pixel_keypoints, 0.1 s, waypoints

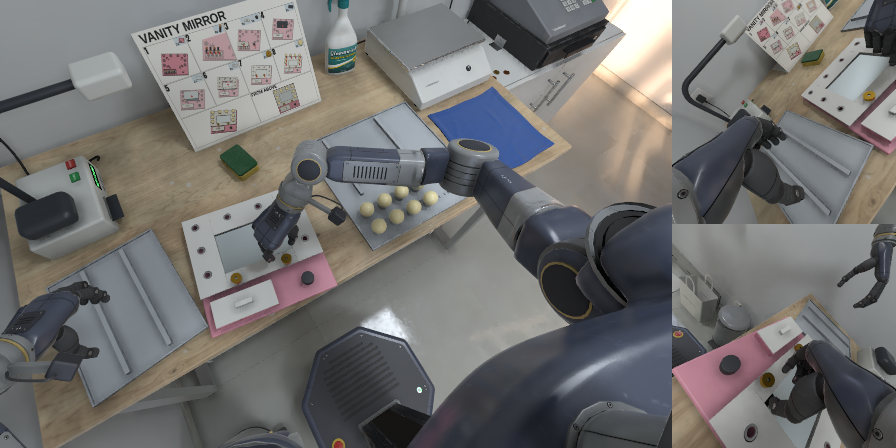R -124 58 711, -4 44 90, -70 63 -33, 25, tips 15 20 124, 15 76 126, 7 43 74, -10 40 66, -21 39 59. L -414 172 533, -3 44 90, 17 89 -42, 74, tips 15 -2 125, 21 -91 126, 4 -91 125, -13 -92 122, -28 -94 108. Base. Camera 1611, 3 -44 -90

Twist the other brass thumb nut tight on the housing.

R440508499453531498442549500t500506499i501493499m500500499r500500499l500500500 L203629499256689501265609497t500499500i500501500m500501500l500500500 B500500500
